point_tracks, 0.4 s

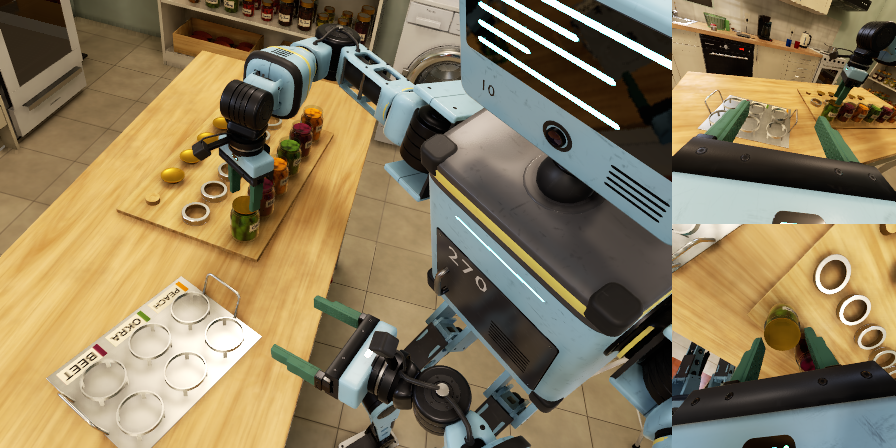R -183 -57 967, -15 70 70, -67 -59 44, 56. L -48 146 677, -85 -35 40, 53 -54 66, 92. Base. Camera 786, 16 -70 -70
0: (245.1, 146.0, 0.883)
1: (255.3, 205.4, 0.950)
2: (232.8, 183.9, 0.984)
10: (376.7, 366.8, 0.630)
11: (322.8, 301.3, 0.714)
12: (277.0, 355.8, 0.640)
base: (0.000, 0.000, 0.000)

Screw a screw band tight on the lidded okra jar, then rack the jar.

0: (207.1, 135.8, 0.893)
1: (219.5, 198.8, 0.953)
2: (199.2, 171.3, 1.001)
10: (376.7, 367.1, 0.629)
11: (322.7, 301.5, 0.714)
12: (276.9, 356.1, 0.640)
